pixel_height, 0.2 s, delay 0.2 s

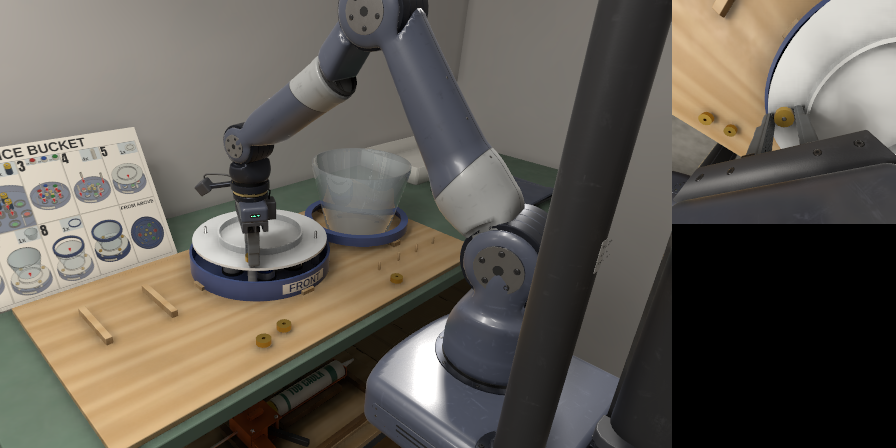R -140 485 883, 0 100 0, -28 0 96, 31. Base. Camera 583, 2 42 91, 100 -4 0

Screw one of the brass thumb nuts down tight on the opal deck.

R252254098500404500500 B500500500
